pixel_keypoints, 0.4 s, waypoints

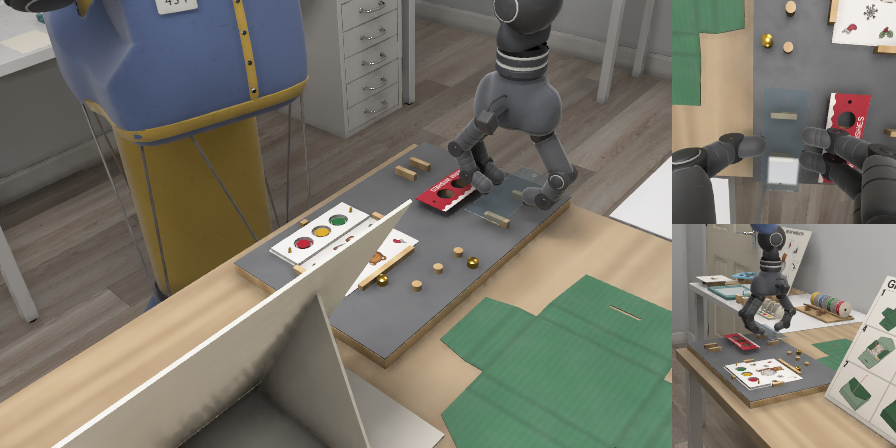R 232 -41 933, 7 80 59, -72 -37 59, 39, tips 0 -32 159, 15 29 159, -15 29 159. Base. Camera 579, -7 -81 -59

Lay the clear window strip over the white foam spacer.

R568343486583472491556454482t500504499i500498500m500498500 B500500500
